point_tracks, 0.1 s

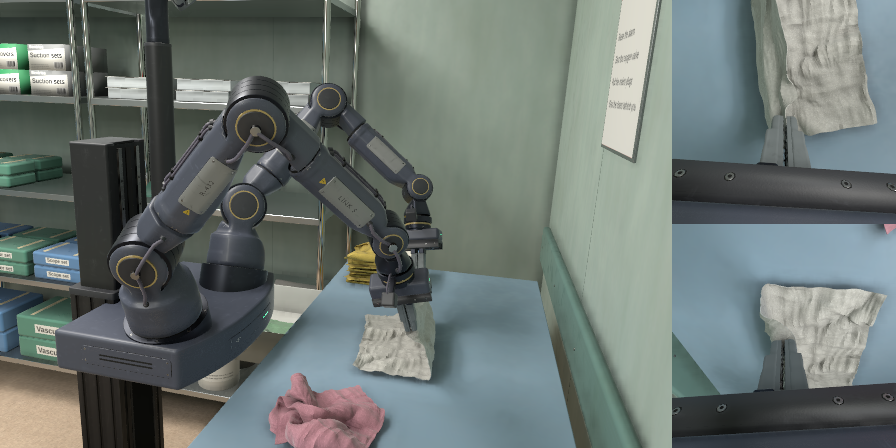R 147 197 1107, 26 81 53, -96 14 25, 2. L 202 134 1361, -1 98 -18, -92 6 39, 2. Base. Camera 1409, 3 -97 -24
0: (397.2, 276.8, 1.043)
1: (414.8, 322.2, 1.104)
2: (403.9, 323.3, 1.109)
10: (417.0, 229.6, 1.382)
11: (413.6, 278.3, 1.365)
12: (422.3, 278.1, 1.356)
base: (0.000, 0.000, 0.000)

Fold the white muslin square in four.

0: (385.0, 280.5, 1.048)
1: (404.7, 324.1, 1.110)
2: (393.9, 326.1, 1.114)
10: (406.7, 232.0, 1.394)
11: (404.6, 280.4, 1.374)
12: (412.1, 279.8, 1.363)
